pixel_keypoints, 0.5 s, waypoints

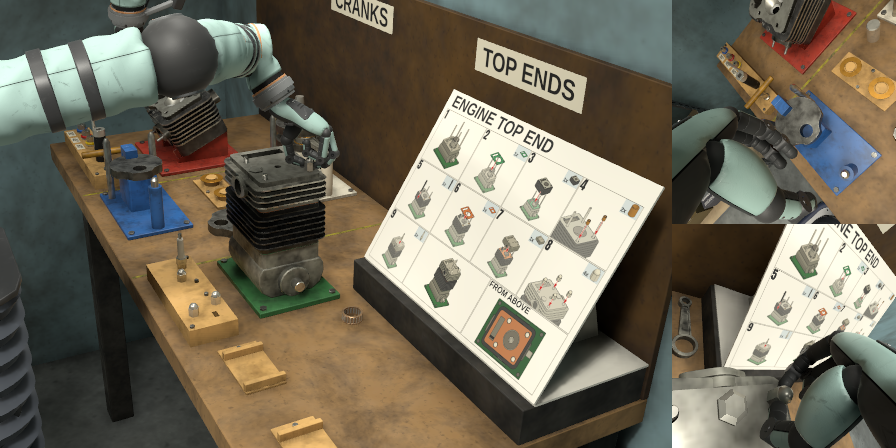R -39 -83 1269, -2 90 44, 95 16 -27, 5, tips 13 26 90, 16 50 91, 5 37 54. L -337 -236 1448, 17 98 6, 43 -2 -90, 32, tips 13 -16 105, 20 -61 105, 5 -62 105. Base. Camera 1477, 2 -90 -44

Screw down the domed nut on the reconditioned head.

R476304500468421489483413511t500495500i500504500m500500502 L294194498310293497303300500t500500500i500500500m500500500 B500500500
